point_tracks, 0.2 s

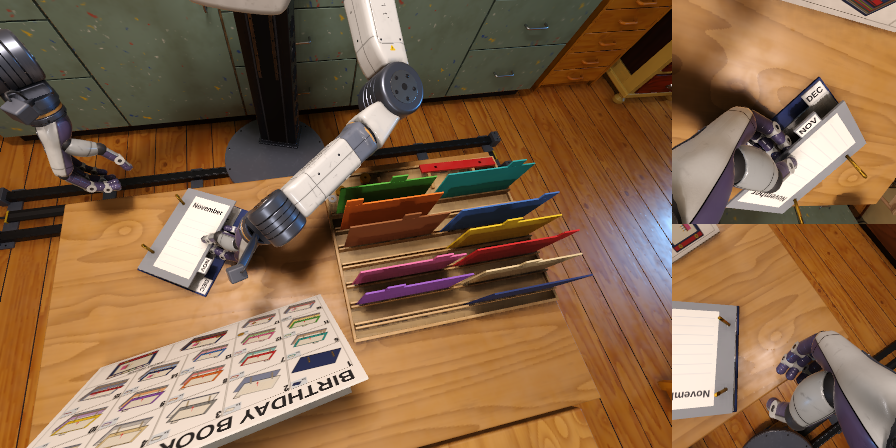R -430 -97 610, 54 24 81, -63 75 20, 31, tips 15 24 124, 21 70 125, 4 70 125, -13 71 121, -27 73 109. L -261 32 634, -92 -18 34, -17 -61 -77, 0, tips 19 -44 122, 23 -57 124, 4 -54 122, -13 -57 122, -27 -60 109. Base. Camera 656, 8 -39 -92
0: (37.7, 147.7, 0.514)
1: (124.0, 163.9, 0.605)
2: (111.4, 184.1, 0.615)
3: (0.015, 0.024, 0.124)
4: (0.021, 0.070, 0.125)
5: (0.004, 0.070, 0.125)
6: (-0.013, 0.071, 0.121)
7: (-0.027, 0.073, 0.109)
10: (256.8, 250.5, 0.593)
11: (205.6, 235.6, 0.626)
12: (210.3, 241.2, 0.641)
13: (0.019, -0.044, 0.122)
14: (0.023, -0.057, 0.124)
15: (0.004, -0.054, 0.122)
16: (-0.013, -0.057, 0.122)
17: (-0.027, -0.060, 0.109)
base: (0.000, 0.000, 0.000)

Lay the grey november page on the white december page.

0: (37.7, 147.7, 0.514)
1: (124.0, 164.0, 0.605)
2: (111.5, 184.1, 0.615)
10: (256.8, 250.5, 0.593)
11: (205.6, 235.6, 0.626)
12: (210.3, 241.1, 0.641)
13: (0.019, -0.042, 0.122)
14: (0.023, -0.059, 0.124)
15: (0.004, -0.056, 0.122)
16: (-0.013, -0.060, 0.122)
17: (-0.027, -0.062, 0.109)
